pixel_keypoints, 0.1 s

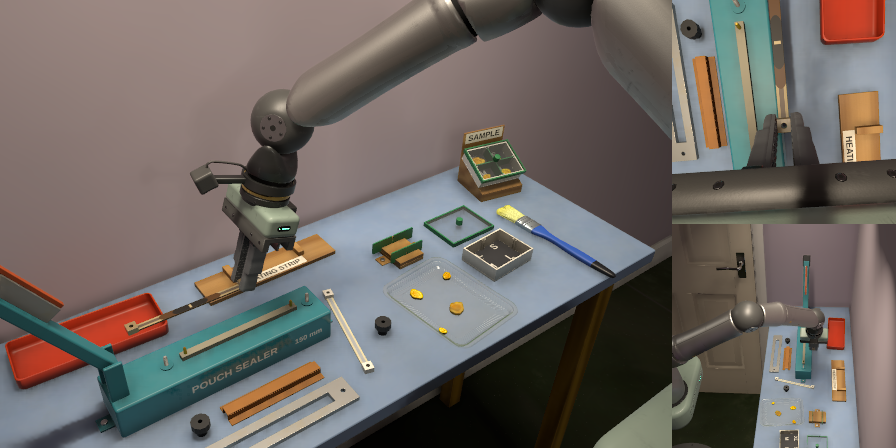R -123 72 899, -26 87 41, -56 -48 67, 13. Camera 685, 1 -81 -58

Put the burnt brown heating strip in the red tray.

R388456503374583505366566501
